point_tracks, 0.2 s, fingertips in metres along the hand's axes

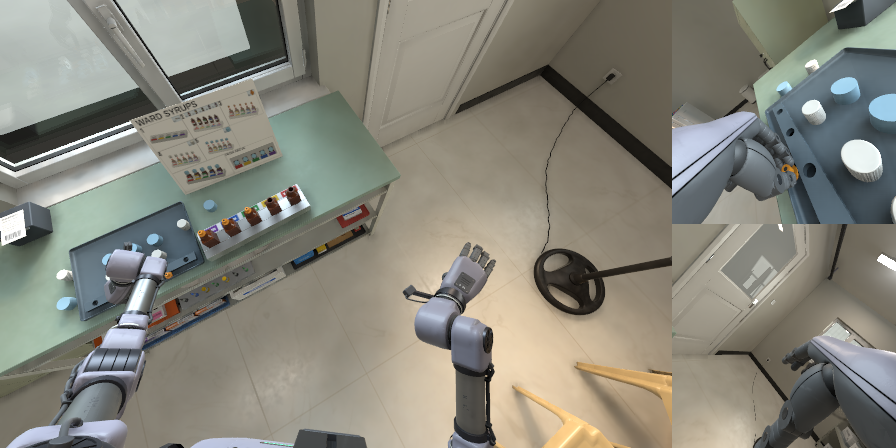R 325 111 677, 42 0 91, 49 -84 -23, 96, tips 15 -12 123, 26 105 124, 5 106 125, -16 106 122, -40 102 103. L -672 215 862, 0 36 93, 88 -44 18, 7, tips 15 -36 124, 21 -56 126, 5 -60 126, -12 -41 58, -27 -38 54. Base. Camera 916, 0 -36 -93
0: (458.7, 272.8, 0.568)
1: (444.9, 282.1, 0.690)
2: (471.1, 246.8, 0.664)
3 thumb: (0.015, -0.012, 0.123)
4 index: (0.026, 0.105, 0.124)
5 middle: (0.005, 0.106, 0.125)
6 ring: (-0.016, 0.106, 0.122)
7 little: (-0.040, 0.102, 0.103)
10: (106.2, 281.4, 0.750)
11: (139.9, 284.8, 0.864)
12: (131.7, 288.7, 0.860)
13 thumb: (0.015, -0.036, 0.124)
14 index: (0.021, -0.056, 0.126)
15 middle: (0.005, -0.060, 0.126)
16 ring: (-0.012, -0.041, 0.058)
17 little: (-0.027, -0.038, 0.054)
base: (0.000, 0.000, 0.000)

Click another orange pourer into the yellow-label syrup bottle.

0: (458.6, 272.8, 0.568)
1: (444.8, 282.1, 0.690)
2: (471.0, 246.8, 0.664)
10: (100.2, 278.3, 0.728)
11: (134.5, 282.8, 0.841)
12: (128.3, 285.6, 0.838)
13 thumb: (0.017, -0.050, 0.119)
14 index: (0.020, -0.048, 0.122)
15 middle: (0.005, -0.052, 0.122)
16 ring: (-0.012, -0.042, 0.056)
17 little: (-0.027, -0.039, 0.053)
